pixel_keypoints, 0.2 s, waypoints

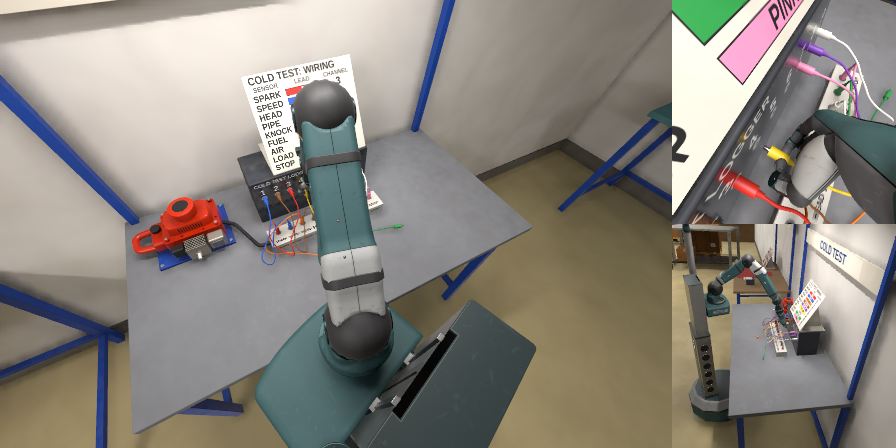R -117 -106 988, -64 38 67, 74 6 67, 1, tips 18 35 106, 19 57 107, 7 45 63. Base. Head -46 54. Camera 849, 0 -59 -81

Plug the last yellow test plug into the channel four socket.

R486430504466453508468455501t502515492i503486491m500500500 B500500500 E500500
